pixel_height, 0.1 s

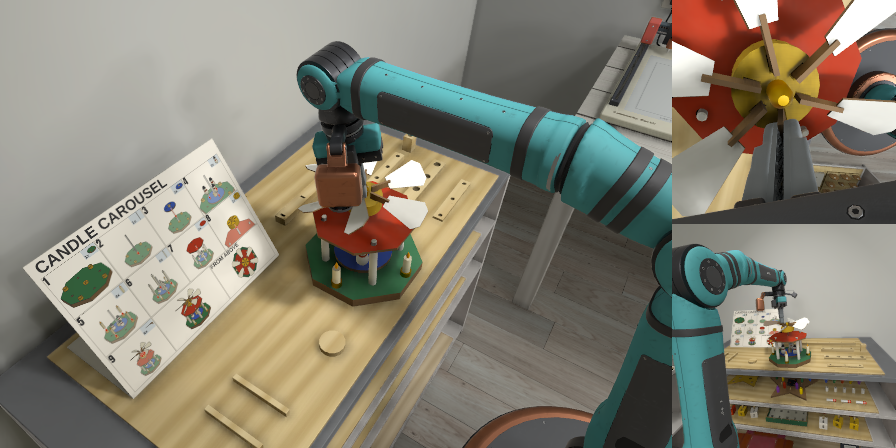R 45 604 707, 23 97 -6, 97 -23 -9, 3. Base. Camera 834, 0 70 72, 100 0 0

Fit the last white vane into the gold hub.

R361189230497503518497 B500500500
